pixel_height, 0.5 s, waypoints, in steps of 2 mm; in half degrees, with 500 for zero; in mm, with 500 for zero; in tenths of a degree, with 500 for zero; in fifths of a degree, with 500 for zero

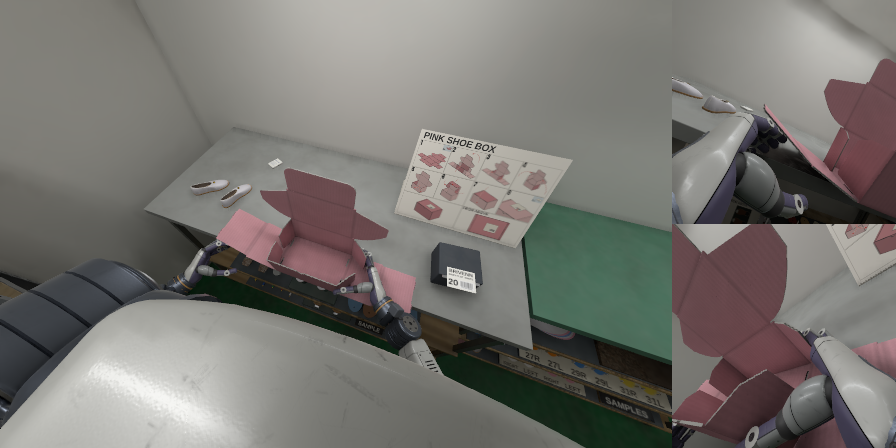R 26 638 267, -92 15 36, 35 -5 93, 96, tips 35 -26 116, 21 130 107, 4 130 108, -13 131 105, -31 127 81. L -336 658 322, 95 21 22, 11 43 -90, 71, tips 15 -4 124, 21 -90 125, 4 -90 125, -12 -90 121, -28 -91 109. Base. Head 21 56. Camera 1532, 0 82 57, 100 0 0

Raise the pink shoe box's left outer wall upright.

R343272440496502510500t501502501i500500500m500500500r500500500l495503495 L230249453526526522501t500500500i500500500m500500500r500500500l500498499
